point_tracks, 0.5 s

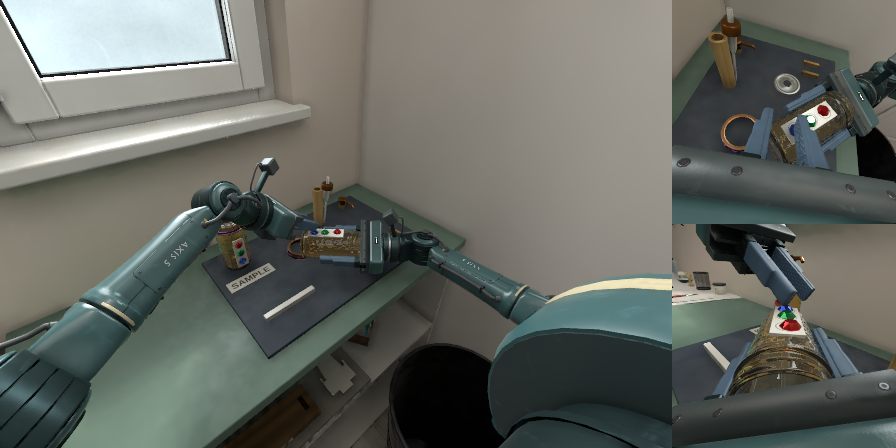R -20 46 641, -100 -3 8, 7 -80 60, 65. L -62 -4 619, 59 13 80, 69 43 -58, 26. Base. Head -31 36. Camera 502, 0 -81 -59
0: (380.8, 245.7, 0.632)
1: (324.4, 260.7, 0.615)
2: (327.8, 228.3, 0.667)
10: (261.8, 212.1, 0.524)
11: (313.0, 225.9, 0.606)
12: (299.4, 216.8, 0.633)
base: (0.000, 0.000, 0.000)
head: (-0.540, 0.626)

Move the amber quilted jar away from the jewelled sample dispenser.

0: (381.1, 241.7, 0.626)
1: (325.2, 258.8, 0.617)
2: (327.1, 227.7, 0.660)
10: (260.7, 213.0, 0.514)
11: (312.8, 226.2, 0.598)
12: (298.8, 217.0, 0.624)
